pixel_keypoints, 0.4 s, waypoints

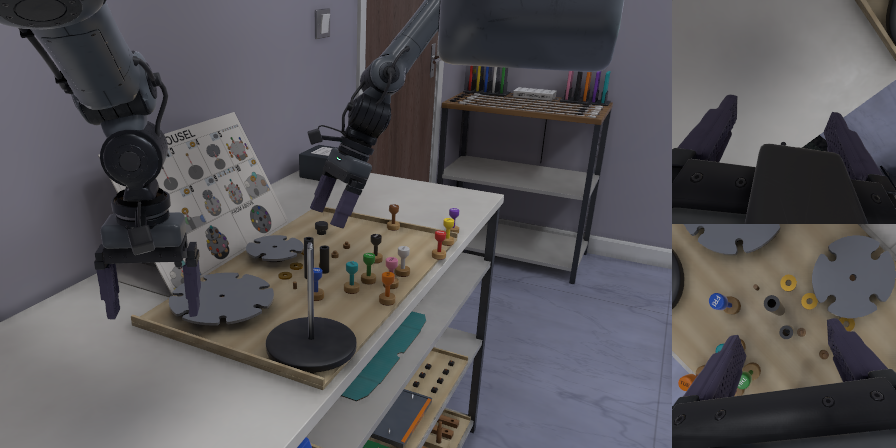R -15 -22 1271, -39 91 17, -44 -34 83, 86. L -241 107 840, 0 93 38, 100 -2 7, 94. Base. Camera 1420, 0 -92 -38

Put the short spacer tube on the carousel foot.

R515457522498545539486529507 L308494500 B500500500
